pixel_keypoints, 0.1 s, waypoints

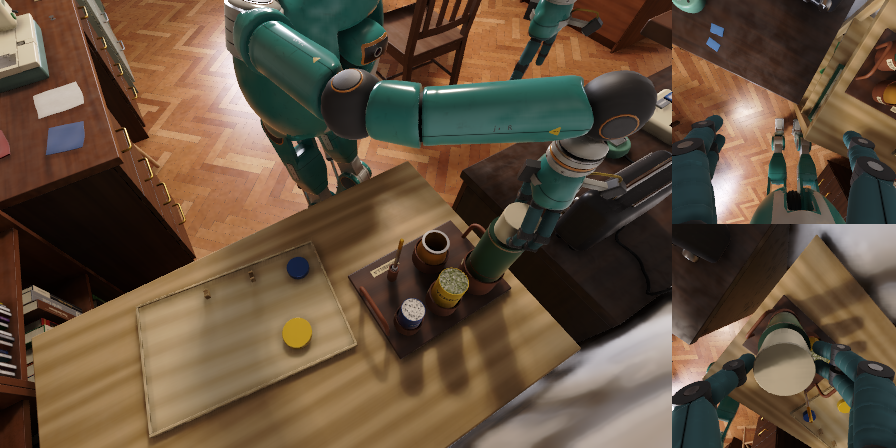R 309 -5 574, 3 53 85, -28 82 -50, 62, tips 0 -40 145, 12 39 147, -12 39 147. L 389 -313 716, 3 54 84, -61 68 -41, 126, tips 0 75 145, 12 -74 147, -12 -74 147. Base. Camera 742, -3 -53 -84

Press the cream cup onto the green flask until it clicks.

R727410464687454473687518467t500500500i500500500m500500500 L714185498671302499698249498 B500500500
